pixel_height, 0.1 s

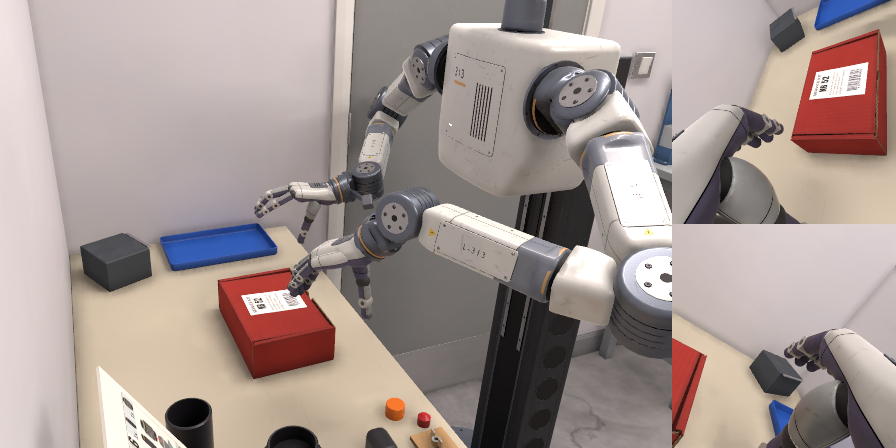R -100 557 1221, -60 79 -16, -76 -62 -20, 96, tips 15 -12 123, 21 106 124, 4 106 125, -12 107 122, -28 104 102. L 17 507 835, -7 100 5, 86 9 -51, 96, tips 15 12 123, 21 -106 124, 4 -106 125, -12 -107 121, -28 -104 102. Base. Camera 710, 2 41 91, 100 -4 0

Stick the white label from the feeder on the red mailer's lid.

done
